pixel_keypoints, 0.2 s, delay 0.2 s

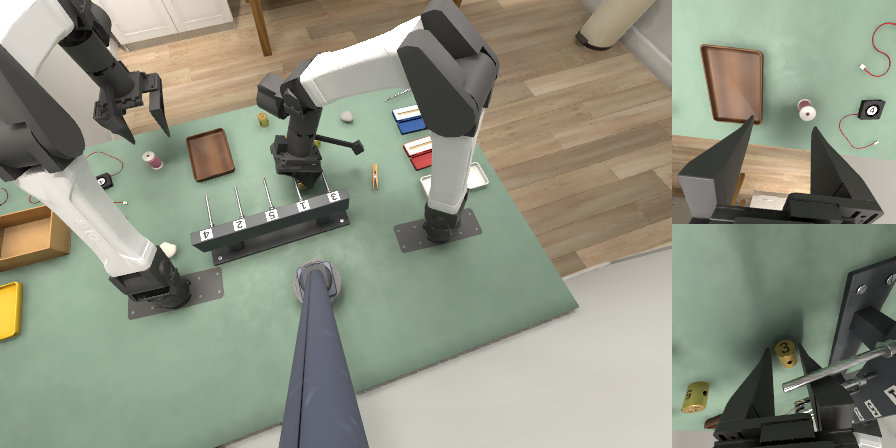R -66 -108 688, -28 62 74, 30 78 -54, 36. L -417 -197 628, 4 40 91, -97 24 -7, 75. Camera 619, 0 -37 -93

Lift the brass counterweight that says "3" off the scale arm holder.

R484371500470425492474440509
